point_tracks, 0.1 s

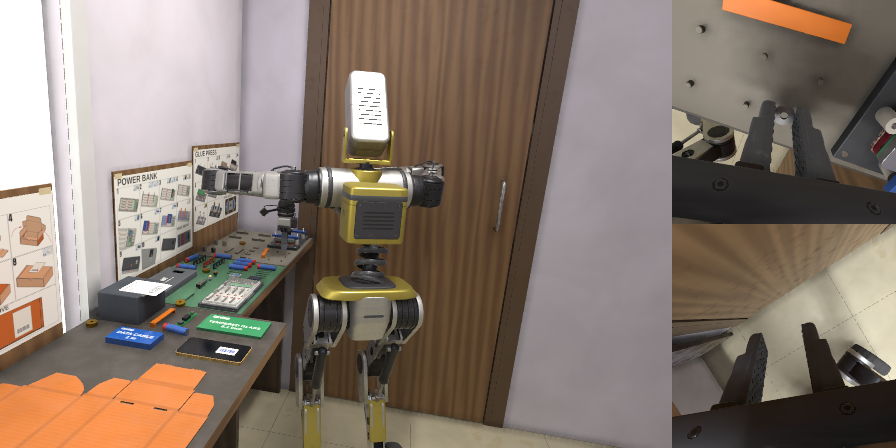R 120 0 1765, 13 83 53, 87 16 -47, 31. L -200 85 1688, -7 97 22, 0 -22 97, 17. Base. Camera 515, 7 -97 -23
0: (361.7, 197.2, 1.701)
1: (359.1, 221.9, 1.777)
2: (370.4, 224.0, 1.753)
10: (284.8, 214.7, 1.662)
11: (283.8, 243.8, 1.706)
12: (282.7, 246.4, 1.671)
base: (0.000, 0.000, 0.000)

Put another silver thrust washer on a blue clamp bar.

10: (287.3, 204.5, 1.675)
11: (286.3, 233.8, 1.716)
12: (285.3, 235.7, 1.687)
